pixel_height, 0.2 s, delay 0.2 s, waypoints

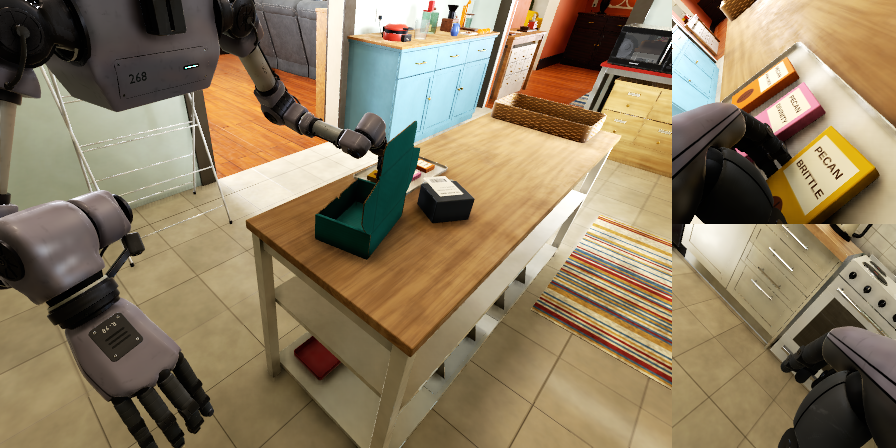R -191 435 238, 0 100 0, 85 0 -52, 96, tips 15 -12 123, 26 105 124, 5 106 125, -16 106 122, -40 102 103. L 197 572 1084, 0 100 0, -64 0 -77, 51, tips 15 -12 125, 23 -79 125, 5 -77 126, -13 -75 122, -34 -73 109. Base. Camera 592, 3 58 81, 100 -5 0

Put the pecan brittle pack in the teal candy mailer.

R165389157 L385171038501501500486t500482498i499507499m500510497r500503500l500500500 B500500500
